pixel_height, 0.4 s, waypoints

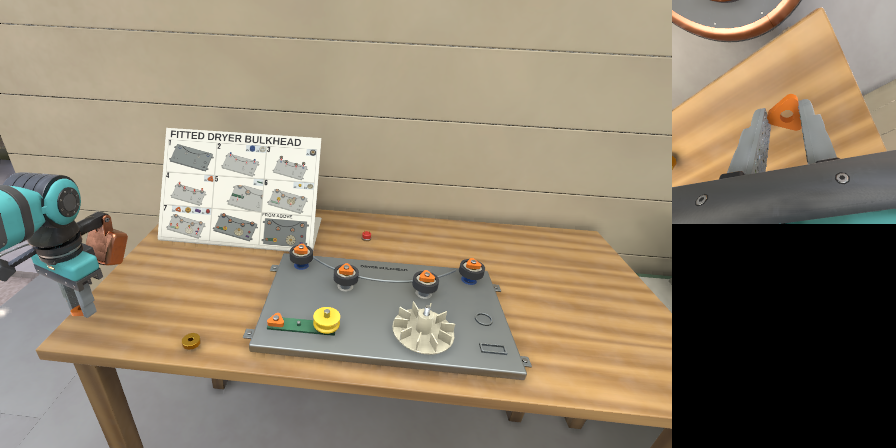R -458 524 566, -1 100 1, -91 -1 42, 28. Camera 595, 2 50 86, 100 -4 0

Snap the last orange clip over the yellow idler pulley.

R129292105500498499490
